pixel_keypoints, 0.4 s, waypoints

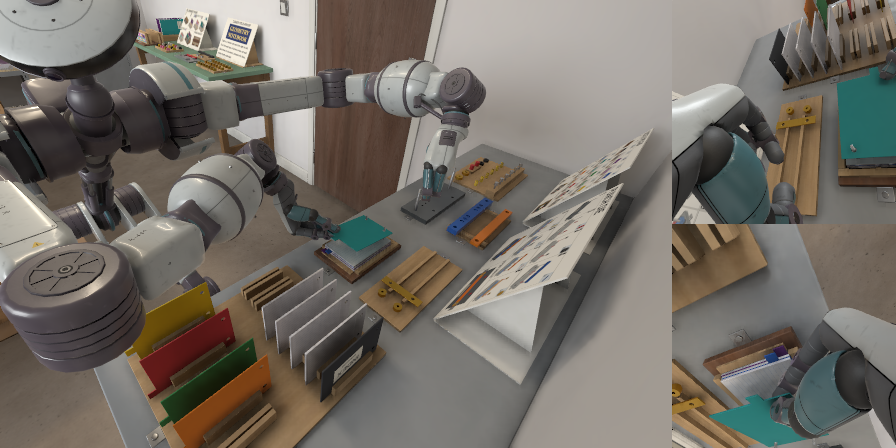R -9 15 810, 95 31 0, -20 62 76, 0, tips 23 51 153, 27 67 155, 9 56 79. L 229 -75 802, -6 79 62, 30 -58 76, 12, tips 24 -35 133, 26 -81 135, 8 -54 93. Base. Camera 584, 6 -78 -62

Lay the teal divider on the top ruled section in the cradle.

R451488505t503516494i501484493m500499501 L602388499590451496589458503t500500500i500499499m500499499 B500500500
